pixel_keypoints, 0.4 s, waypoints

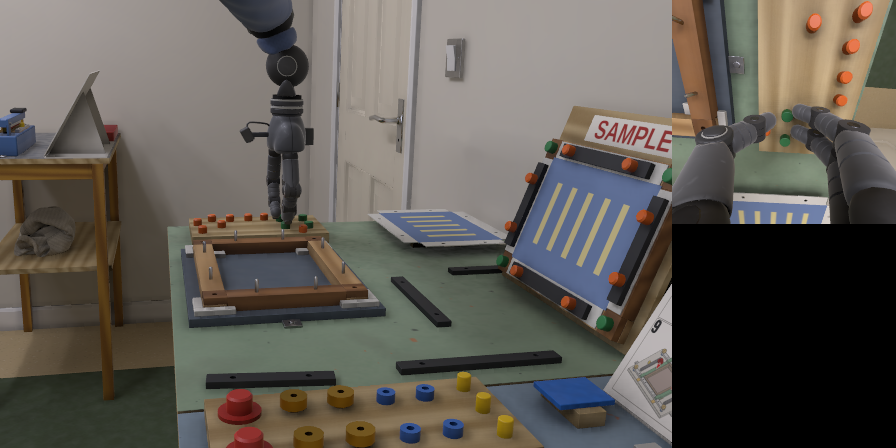R -94 -27 1334, -3 97 23, -25 -23 94, 19, tips 0 -22 177, 15 20 178, -15 20 178. Base. Camera 339, 3 -97 -23

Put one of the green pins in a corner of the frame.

R450395503451492505447487501t500500500i500500500m500500500 B500500500
